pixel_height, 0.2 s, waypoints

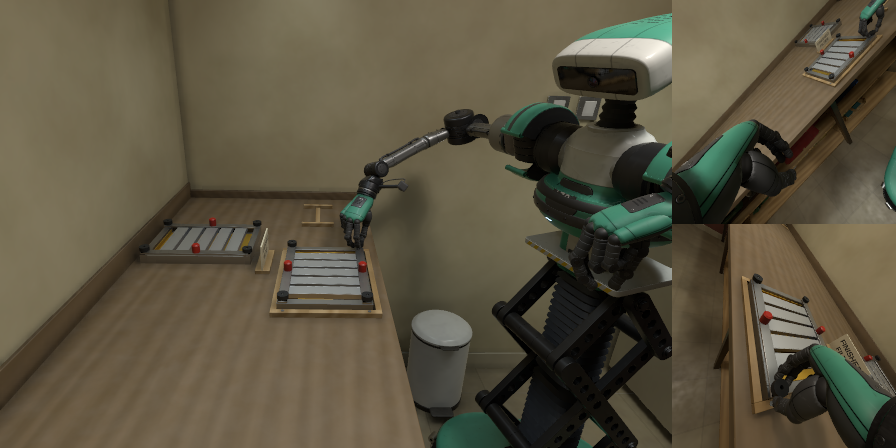R 79 527 1147, 1 100 0, -59 0 -81, 18, tips 13 29 124, 25 62 126, 6 62 125, -10 41 58, -21 40 53. L 379 288 525, 1 100 0, 98 -1 -22, 16, tips 15 -31 125, 23 -61 126, 7 -62 126, -10 -40 66, -21 -39 59. Base. Camera 573, 1 38 93, 100 -3 0

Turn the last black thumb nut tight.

R358241048500536501486t504518494i497489496m500493497r500500498l500501499 L602278284500500500501t500500500m500500500r500500500l500500499 B500500500
